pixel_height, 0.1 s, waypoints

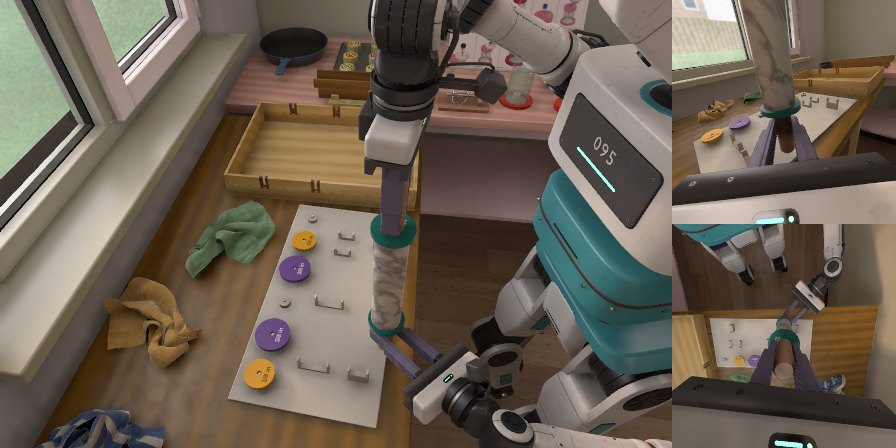R 64 428 417, 1 100 0, -33 0 -94, 27. L 65 722 418, -60 18 78, 80 0 61, 27. Base. Camera 808, -2 73 69, 100 3 0

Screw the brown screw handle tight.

R394215380500555500498 L383328089499500501487 B499500500
